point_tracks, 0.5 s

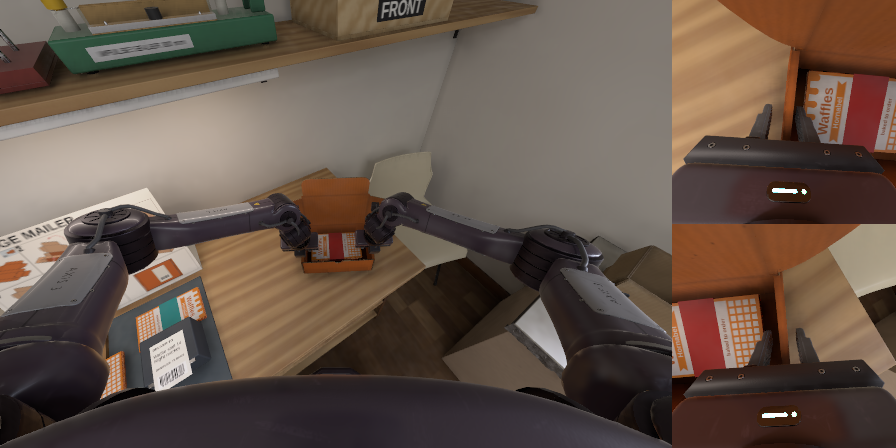R 115 75 787, 0 31 95, 100 -5 2, 34. L -114 85 778, -4 31 95, 100 -4 5, 33. Base. Head 0 52. Camera 707, 0 -62 -79
0: (373.3, 235.2, 0.673)
1: (360.1, 244.6, 0.787)
2: (375.3, 243.9, 0.787)
10: (298.2, 239.1, 0.664)
11: (310.0, 247.2, 0.780)
12: (294.5, 247.9, 0.777)
base: (0.000, 0.000, 0.000)
head: (-0.001, 0.900)

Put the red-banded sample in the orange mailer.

0: (374.7, 239.8, 0.690)
1: (360.9, 248.2, 0.803)
2: (376.1, 247.5, 0.805)
10: (297.0, 243.6, 0.681)
11: (309.5, 250.7, 0.797)
12: (294.0, 251.5, 0.794)
